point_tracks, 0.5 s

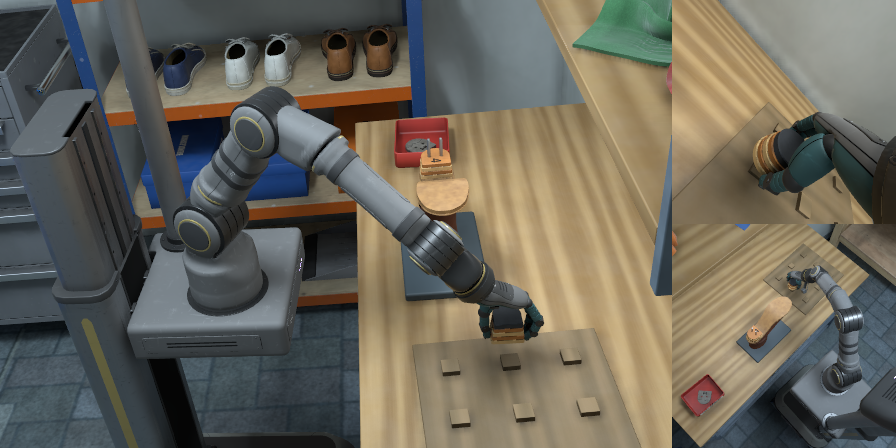R 267 166 1309, 11 79 61, 99 -8 -8, 45, tips 13 8 105, 17 66 105, 3 66 105. Base. Camera 1002, -10 -80 -58
0: (508.2, 271.7, 1.236)
1: (486.0, 331.3, 1.311)
2: (528.3, 328.4, 1.306)
3: (0.013, 0.008, 0.105)
4: (0.017, 0.066, 0.105)
5: (0.003, 0.066, 0.105)
base: (0.000, 0.000, 0.000)

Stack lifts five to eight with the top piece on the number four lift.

0: (499.9, 212.6, 1.217)
1: (482.7, 276.2, 1.292)
2: (515.8, 273.8, 1.288)
3: (0.014, 0.028, 0.102)
4: (0.017, 0.054, 0.103)
5: (0.004, 0.058, 0.103)
